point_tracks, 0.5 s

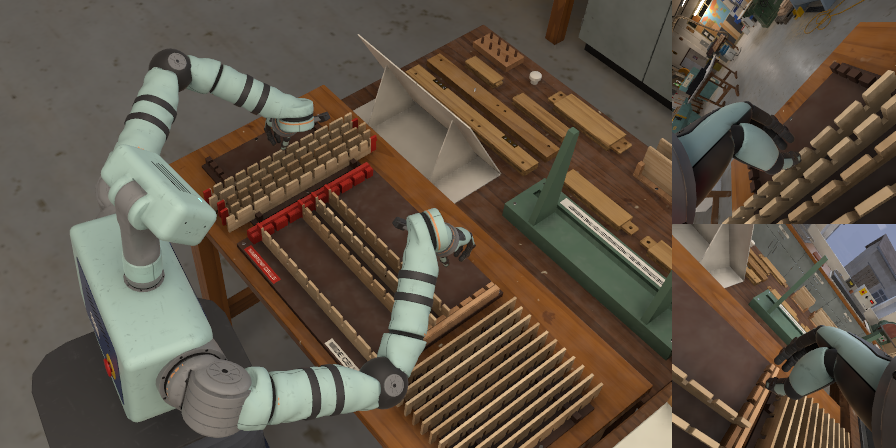R 239 70 1772, 0 62 78, 80 -47 37, 20, tips 12 24 105, 18 56 106, 3 56 105. L -136 -196 2090, 0 63 78, 60 62 -50, 13, tips 13 -27 104, 18 -52 106, 3 -52 105. Base. Camera 1585, 0 -62 -78
0: (457.8, 220.7, 1.679)
1: (444.3, 262.0, 1.765)
2: (458.8, 252.6, 1.780)
3: (0.012, 0.024, 0.105)
4: (0.018, 0.056, 0.106)
5: (0.003, 0.056, 0.105)
10: (276.2, 105.7, 1.996)
11: (282.8, 146.0, 2.081)
12: (275.0, 138.2, 2.098)
13: (0.013, -0.027, 0.104)
14: (0.018, -0.052, 0.106)
15: (0.003, -0.052, 0.105)
base: (0.000, 0.000, 0.000)

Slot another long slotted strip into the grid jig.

0: (458.4, 220.9, 1.677)
1: (444.7, 262.2, 1.764)
2: (459.4, 252.7, 1.779)
10: (276.2, 106.7, 1.997)
11: (283.1, 146.8, 2.083)
12: (275.4, 139.0, 2.099)
13: (0.013, -0.026, 0.104)
14: (0.018, -0.052, 0.105)
